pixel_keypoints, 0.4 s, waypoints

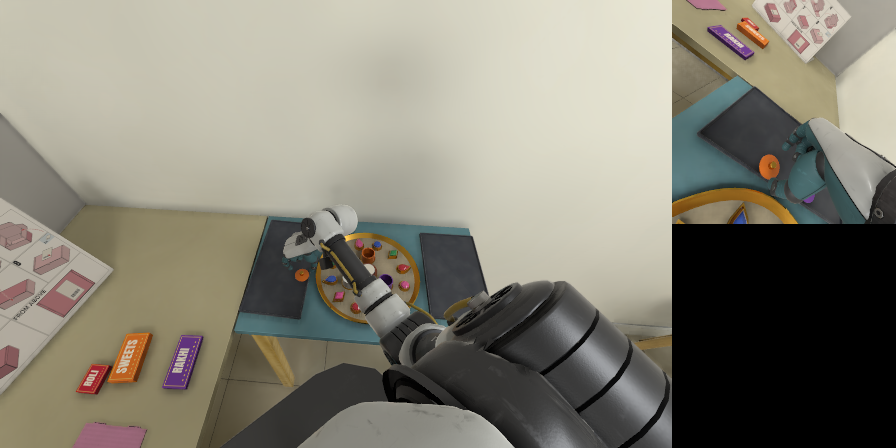R -100 123 828, 0 64 77, -100 -6 5, 29, tips 15 16 125, 15 77 125, 6 44 74, -10 41 66, -21 39 59. Base. Head -36 50. Camera 1547, 0 -64 -77

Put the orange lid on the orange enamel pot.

R461533523471570520457568520t501508500i501492500m500500501r500499500l501500500 B500500500
